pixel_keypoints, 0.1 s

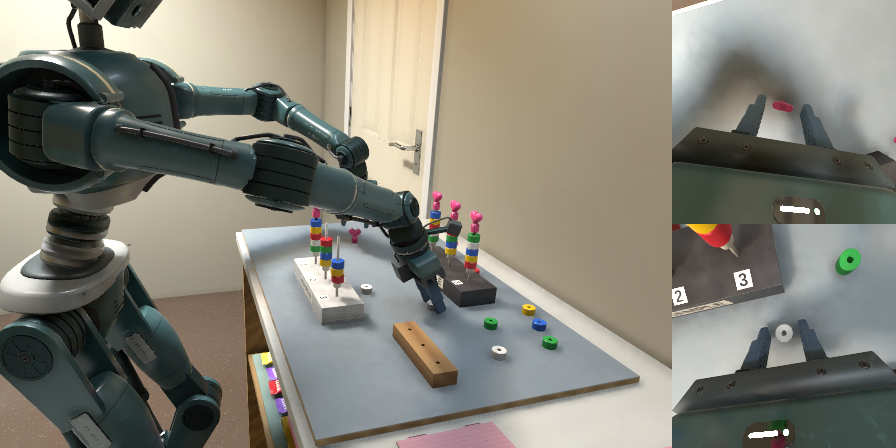R 188 148 948, 38 83 40, 30 30 -91, 40. L 50 -7 1276, 5 77 64, 97 10 -20, 49. Base. Camera 460, 2 -95 -31

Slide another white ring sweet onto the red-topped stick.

R576538500590606491600619510 B500500500
